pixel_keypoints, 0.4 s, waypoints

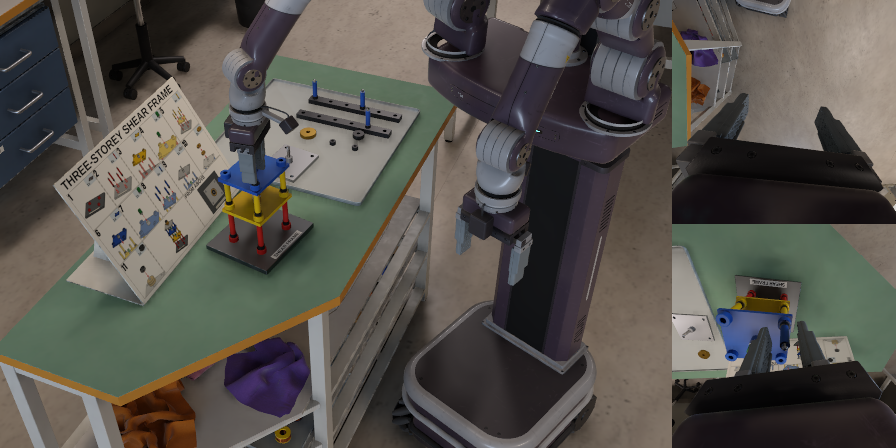R -162 -106 1706, 1 76 65, -27 63 -73, 38. L 247 57 1402, 2 76 65, 71 44 -55, 94. Base. Camera 2031, -2 -76 -65

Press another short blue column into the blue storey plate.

R417304491 L658465500680577500623527500 B500500500
